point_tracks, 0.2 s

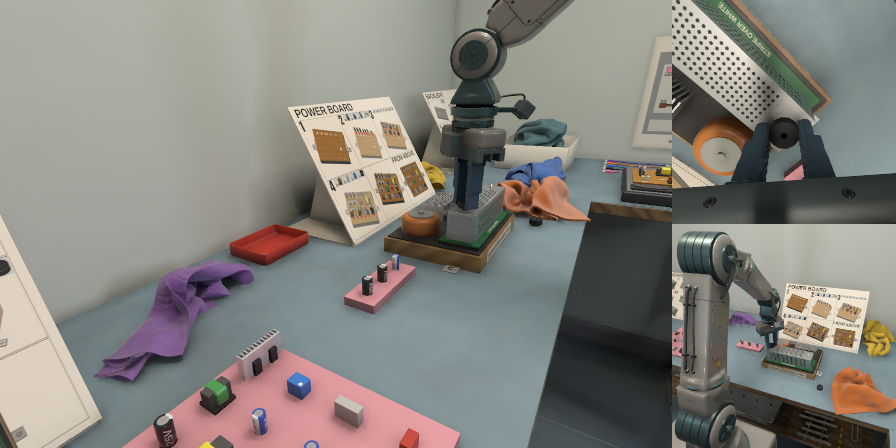R 221 -42 646, 3 94 34, 26 33 -91, 24. Base. Camera 1105, -4 -94 -35
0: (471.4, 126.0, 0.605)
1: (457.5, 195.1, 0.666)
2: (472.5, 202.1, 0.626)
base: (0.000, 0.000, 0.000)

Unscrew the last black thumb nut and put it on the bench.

0: (471.4, 126.2, 0.605)
1: (455.4, 196.5, 0.659)
2: (475.2, 200.5, 0.634)
